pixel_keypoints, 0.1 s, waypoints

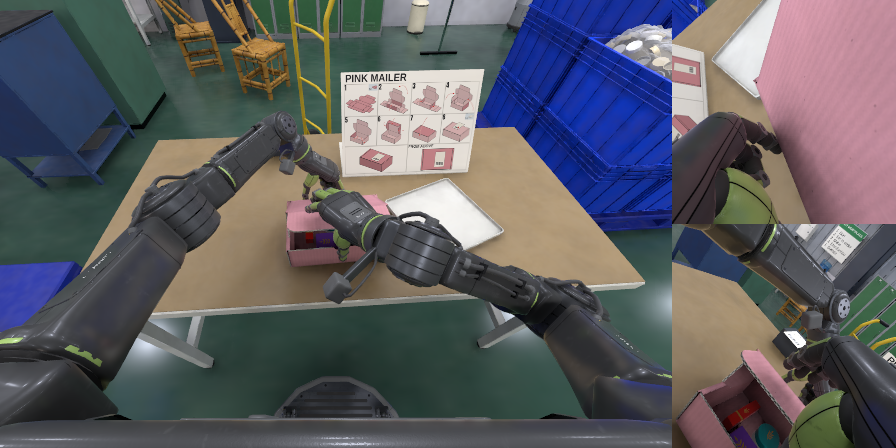R -17 14 502, -24 30 92, -54 -83 13, 96, tips 15 -9 124, 21 103 125, 4 103 125, -13 104 122, -28 101 104. L -33 -73 727, -6 66 75, -99 4 -11, 57, tips 15 2 124, 15 -95 125, 7 -44 74, -10 -40 66, -22 -39 59. Base. Head 0 52. Camera 1394, 0 -61 -79

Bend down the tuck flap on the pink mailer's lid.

R504470520506545508474472519t500497498i500503498m500504499r500503500l500503498 L487407498471462497502460498t500500500i500500500m500500499r500500499l501499500 B500500501 E501500
